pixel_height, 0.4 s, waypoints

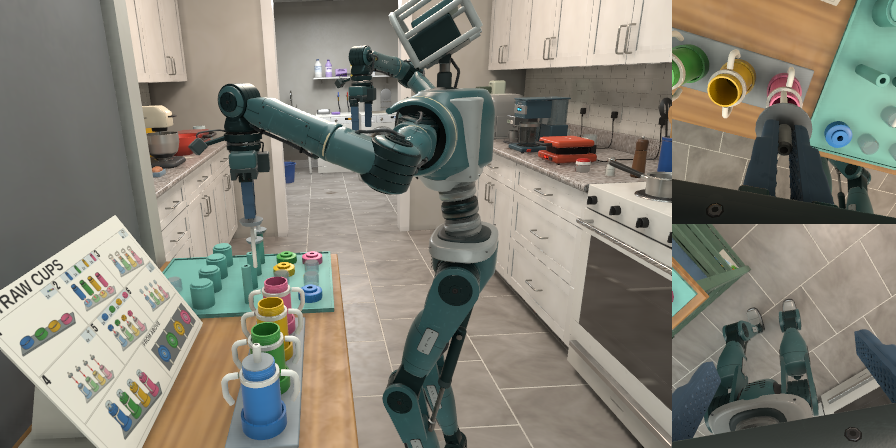R 79 151 1527, 0 100 0, 39 0 92, 110. L -177 244 874, 0 100 0, -10 0 100, 11. Base. Camera 522, -1 30 95, 100 3 0

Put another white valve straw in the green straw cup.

R361124371 L255239274499500501489
